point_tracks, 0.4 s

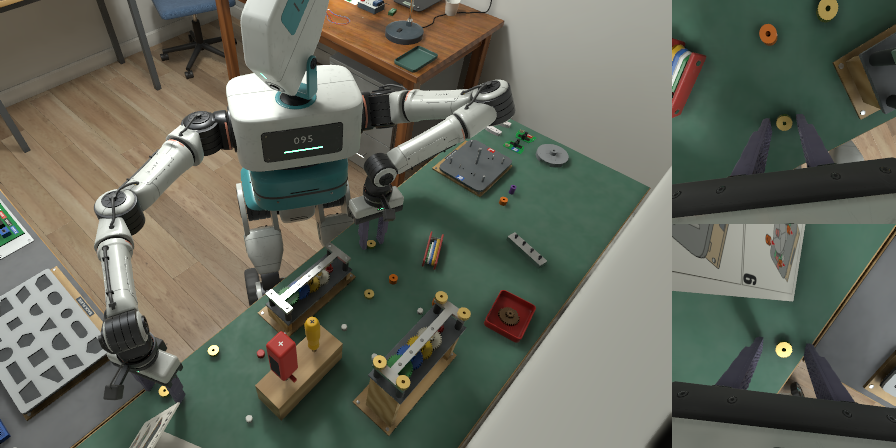R -366 354 1024, -1 65 76, -93 -28 22, 64. L 96 45 1290, -2 65 76, -92 29 -27, 40. Base. Camera 1029, 2 -65 -76
0: (147.4, 364.9, 0.934)
1: (180.3, 396.3, 1.015)
2: (146.4, 382.2, 1.034)
10: (374.3, 209.8, 1.199)
11: (360.6, 243.2, 1.282)
12: (380.6, 236.6, 1.298)
base: (0.000, 0.000, 0.000)

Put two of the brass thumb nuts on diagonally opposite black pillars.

0: (147.4, 364.9, 0.934)
1: (172.1, 392.9, 1.019)
2: (154.3, 385.5, 1.029)
10: (374.0, 211.9, 1.205)
11: (367.0, 242.8, 1.293)
12: (373.7, 240.6, 1.299)
